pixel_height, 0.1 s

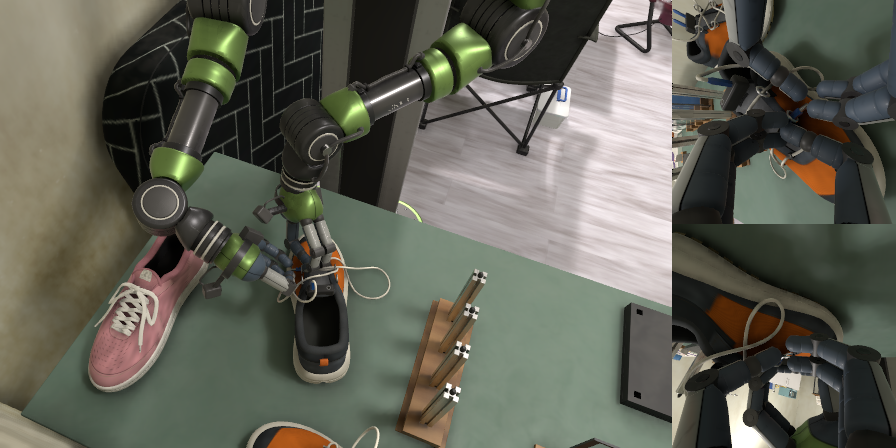R -46 706 372, 63 76 16, -54 28 79, 5, tips 0 -11 130, 12 10 131, -12 10 131. L -10 700 377, 19 70 -69, -56 66 51, 0, tips 0 5 129, 12 -5 132, -12 -3 131. Base. Camera 790, 4 83 56, 100 -4 0

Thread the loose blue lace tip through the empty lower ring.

R294273082500500500499t500500500i500501500m500500500 L310268090500500500501t500497498i500503498m500502499 B500500500
